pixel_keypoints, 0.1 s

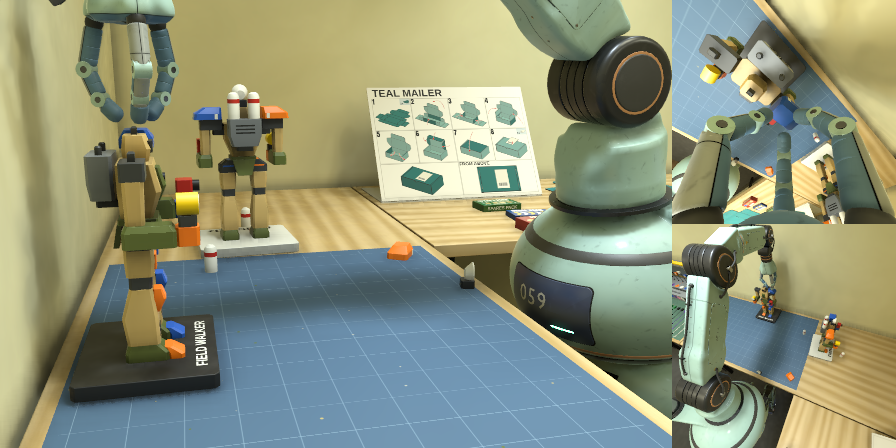R -219 -126 715, -1 97 23, -45 -21 87, 28, tips 0 -23 147, 18 11 147, -19 11 147. Base. Camera 1099, 0 -97 -23

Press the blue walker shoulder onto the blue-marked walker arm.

R292154502303327509295324495t500506500i495497500m505497500 B500500500
